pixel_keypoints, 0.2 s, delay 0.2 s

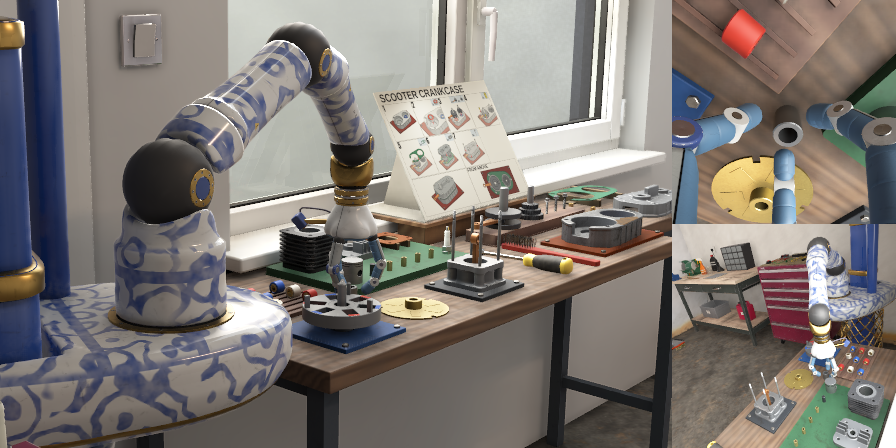R 24 108 1972, -2 97 22, 53 -18 83, 40, tips 0 -28 147, 24 14 146, -24 14 147. Base. Camera 567, 1 -98 -22

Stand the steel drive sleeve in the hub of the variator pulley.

R515491501507594504520586499t500508500i495496500m505496500 B500500500
